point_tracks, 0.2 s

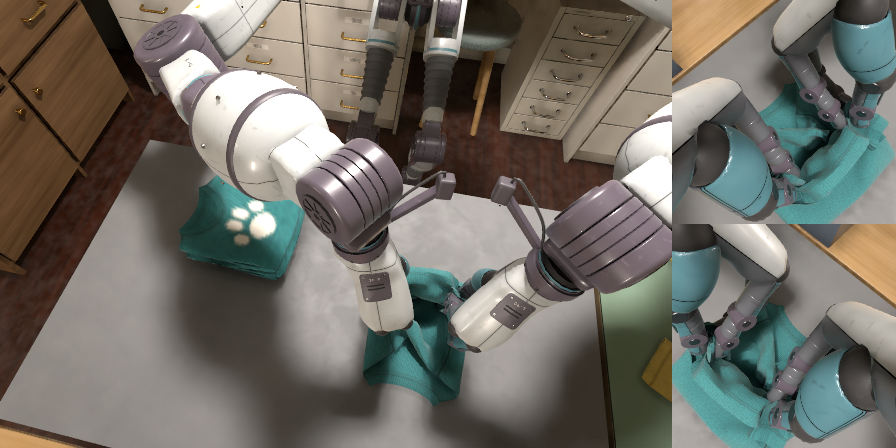R 84 96 626, 17 8 98, 10 99 -9, 0, tips 21 46 154, 31 65 155, 6 66 154. L 183 111 616, 1 5 100, 52 -86 4, 1, tips 19 -47 153, 30 -64 155, 6 -74 152. Base. Camera 694, 0 -50 -87
0: (387.1, 294.3, 0.508)
1: (390.2, 280.2, 0.627)
2: (391.7, 293.6, 0.625)
3: (0.021, 0.046, 0.154)
4: (0.031, 0.065, 0.155)
5: (0.006, 0.066, 0.154)
10: (488.8, 311.7, 0.496)
11: (463.0, 292.2, 0.616)
12: (455.7, 304.7, 0.615)
13: (0.019, -0.047, 0.153)
14: (0.030, -0.064, 0.155)
15: (0.006, -0.074, 0.152)
base: (0.000, 0.000, 0.000)

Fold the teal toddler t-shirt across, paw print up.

0: (383.3, 309.0, 0.512)
1: (387.6, 291.1, 0.631)
2: (389.0, 304.4, 0.629)
3: (0.026, 0.082, 0.138)
4: (0.028, 0.041, 0.144)
5: (0.007, 0.057, 0.149)
10: (484.1, 327.0, 0.501)
11: (459.6, 303.7, 0.621)
12: (452.7, 315.3, 0.621)
13: (0.025, -0.081, 0.138)
14: (0.028, -0.038, 0.144)
15: (0.006, -0.069, 0.150)
